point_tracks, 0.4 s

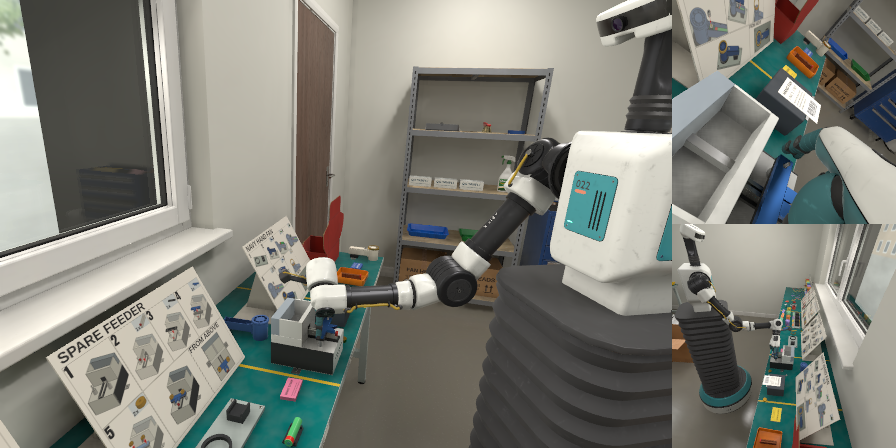R -32 279 1044, -4 96 29, 23 -28 93, 96, tips 15 -13 122, 24 103 125, 6 107 125, -10 43 56, -22 42 51. Base. Camera 1424, 4 -96 -27
0: (324.9, 283.0, 1.009)
1: (318.0, 332.9, 0.990)
2: (328.6, 311.3, 1.098)
3: (0.015, -0.013, 0.122)
4: (0.024, 0.103, 0.125)
5: (0.006, 0.107, 0.125)
6: (-0.010, 0.043, 0.056)
7: (-0.022, 0.042, 0.051)
base: (0.000, 0.000, 0.000)

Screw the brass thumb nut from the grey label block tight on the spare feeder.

0: (325.0, 279.6, 1.006)
1: (318.0, 329.5, 0.987)
2: (329.0, 308.2, 1.095)
3: (0.015, -0.012, 0.122)
4: (0.024, 0.107, 0.124)
6: (-0.010, 0.041, 0.064)
7: (-0.021, 0.039, 0.057)
